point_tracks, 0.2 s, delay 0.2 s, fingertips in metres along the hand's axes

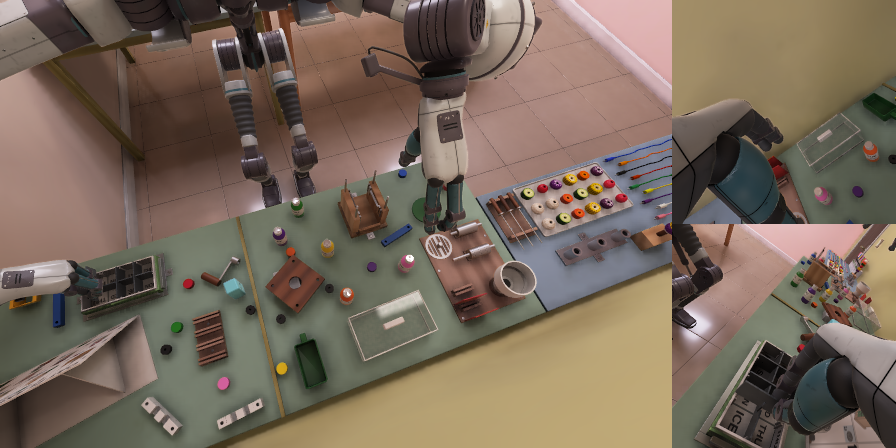R -573 148 688, 0 43 90, 95 -29 14, 0, tips 22 49 153, 30 67 155, 6 68 154. L 152 -60 544, 0 42 91, -27 -87 41, 119, tips 22 14 152, 30 -130 154, 6 -130 154. Base. Camera 767, 0 -42 -91
0: (37.8, 273.4, 0.579)
1: (79.8, 289.3, 0.686)
2: (89.1, 286.5, 0.689)
3 thumb: (0.022, 0.049, 0.153)
4 index: (0.030, 0.067, 0.155)
5 middle: (0.006, 0.068, 0.154)
10: (439.9, 146.3, 0.435)
11: (404.7, 159.5, 0.572)
12: (434.4, 223.2, 0.516)
13 thumb: (0.022, 0.014, 0.152)
14 index: (0.030, -0.130, 0.154)
15 middle: (0.006, -0.130, 0.154)
base: (0.000, 0.000, 0.000)

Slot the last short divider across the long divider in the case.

0: (37.8, 276.2, 0.583)
1: (81.8, 291.7, 0.691)
2: (90.8, 288.9, 0.693)
3 thumb: (0.023, 0.064, 0.147)
4 index: (0.030, 0.056, 0.151)
5 middle: (0.006, 0.063, 0.152)
10: (439.9, 146.2, 0.435)
11: (404.8, 159.5, 0.572)
12: (434.4, 223.2, 0.516)
